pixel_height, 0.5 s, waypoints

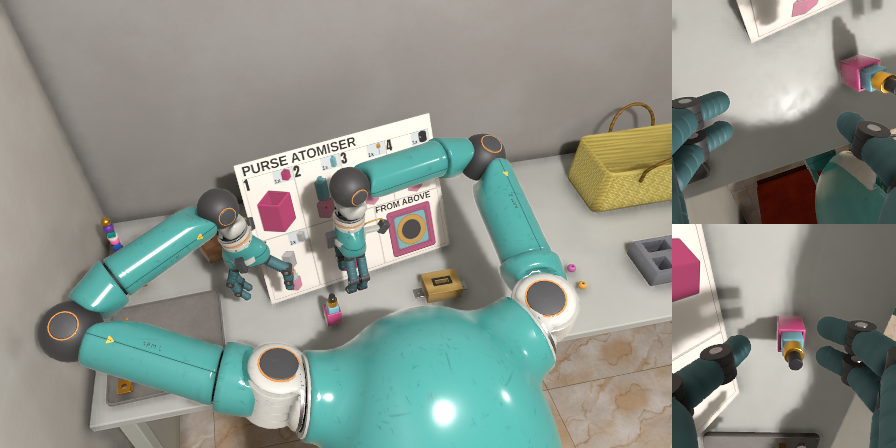R 2 909 697, -2 100 -7, 38 -5 -92, 46, tips 0 -32 146, 12 31 146, -12 30 146. L -163 909 668, 25 97 -1, 97 -25 -5, 74, tips 0 46 146, 12 -45 147, -12 -45 147. Base. Camera 1034, -2 73 68, 100 3 0

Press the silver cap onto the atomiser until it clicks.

R398237144501531502502t500500500i500501500m500501500 L242286171501500529492t500497500i500504500m500504500 B500500500
